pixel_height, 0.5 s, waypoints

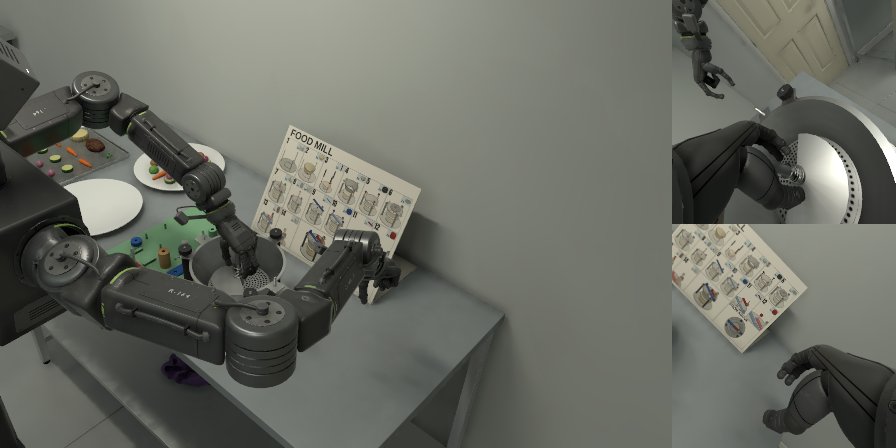R 115 851 906, 0 100 0, 59 0 81, 40, tips 13 13 104, 20 65 105, 5 66 105, -8 34 55, -18 33 50. L -167 918 1038, 0 100 4, -81 -3 59, 41, tips 12 -12 105, 20 -66 106, 5 -66 105, -8 -34 53, -18 -33 49. Base. Camera 1063, 3 60 80, 100 -5 0

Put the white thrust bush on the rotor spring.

R371291212500500500501t500500500i500500500m500500500r500500500l500500500 L223229242499513500500t500501500i500500500m500500500r500500502l500500501 B500500500
